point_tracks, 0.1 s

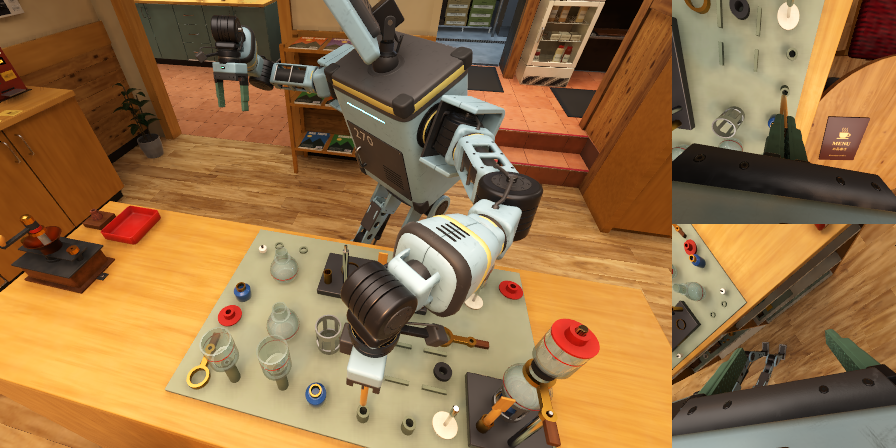R -328 -379 1033, -5 90 42, -79 -29 54, 110. L 52 246 533, 1 74 67, -29 64 -71, 3. Base. Camera 750, -1 -73 -68
0: (228.5, 62.2, 0.982)
1: (245.0, 106.2, 0.998)
2: (219.8, 102.3, 1.068)
10: (372.1, 335.4, 0.452)
11: (365.3, 379.6, 0.525)
12: (368.4, 366.0, 0.541)
base: (0.000, 0.000, 0.000)

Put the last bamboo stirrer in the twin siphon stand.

0: (228.5, 62.2, 0.983)
1: (245.1, 106.1, 0.998)
2: (219.9, 102.3, 1.069)
10: (367.3, 302.6, 0.446)
11: (361.4, 350.9, 0.520)
12: (364.2, 339.6, 0.534)
